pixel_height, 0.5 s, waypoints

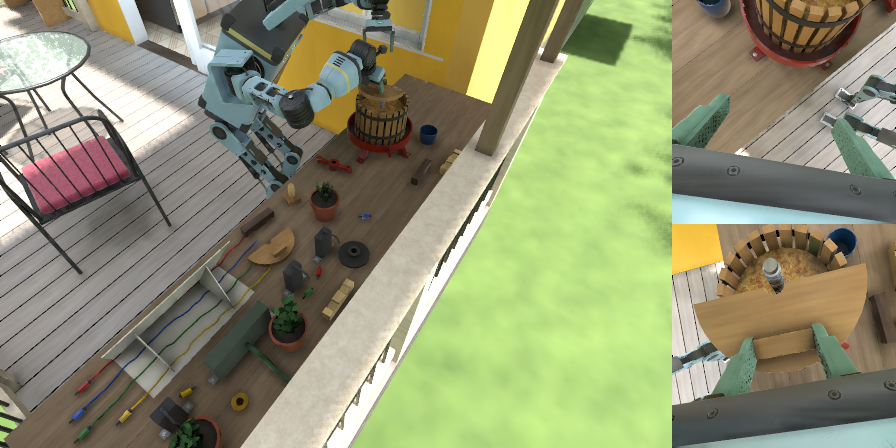R 151 834 1357, 28 87 40, 82 0 -57, 58. L 193 853 1695, 3 90 -43, -100 0 -7, 110. Base. Camera 1168, 0 78 63, 100 0 0

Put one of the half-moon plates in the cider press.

R375096284500500500490 L377049315 B500500500
